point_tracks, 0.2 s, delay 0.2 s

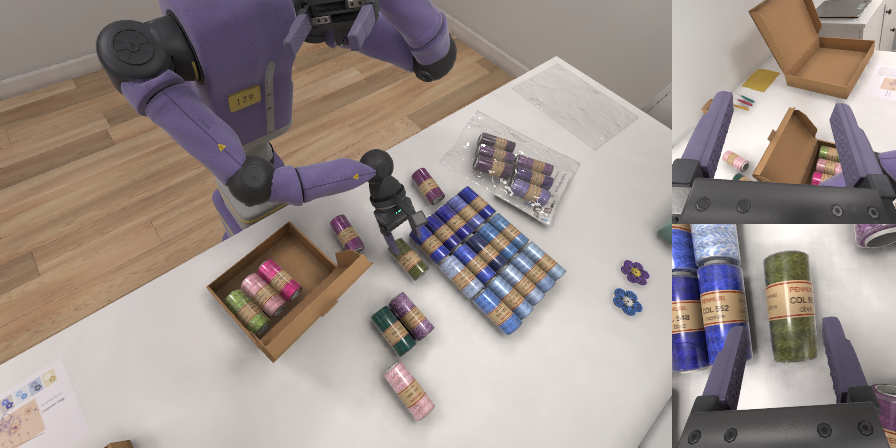R 146 34 689, 41 78 47, -80 55 -23, 51. L -14 -202 360, -32 85 -43, -90 -14 41, 68. Camera 678, 8 -49 -87
0: (385.6, 191.9, 0.632)
1: (417.3, 229.8, 0.697)
2: (391.7, 249.0, 0.681)
10: (354.4, -19.1, 0.412)
11: (288.5, 42.5, 0.378)
12: (359.8, 35.1, 0.342)

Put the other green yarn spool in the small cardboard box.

0: (385.8, 196.6, 0.639)
1: (417.3, 233.6, 0.704)
2: (392.1, 252.8, 0.688)
10: (354.3, -19.2, 0.411)
11: (288.2, 42.6, 0.378)
12: (359.5, 35.2, 0.342)
